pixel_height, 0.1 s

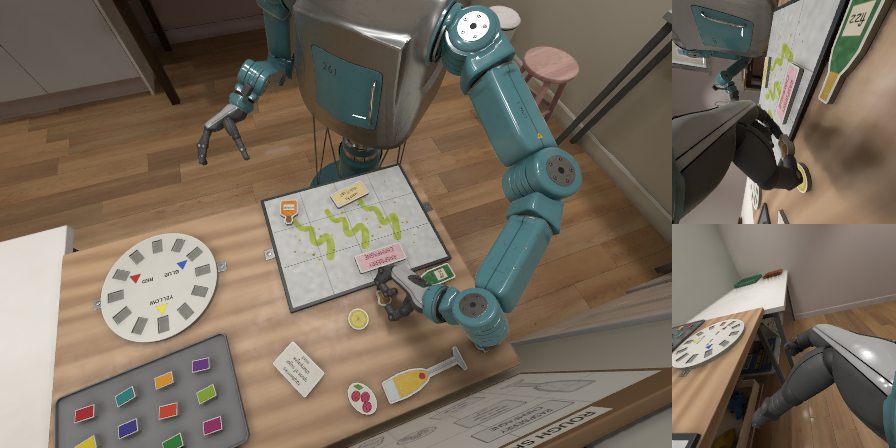R -285 632 523, 10 59 -80, -99 9 -5, 96, tips 15 -12 123, 21 106 124, 4 106 125. L 107 640 152, -53 83 -18, 32 -1 -95, 18, tips 17 -23 107, 17 -68 108, 6 -44 67. Base. Camera 676, 2 89 46, 100 -2 0

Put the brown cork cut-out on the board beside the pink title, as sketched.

R223157044 L372293044500482501497t500498499i501505498m500500500 B500500500
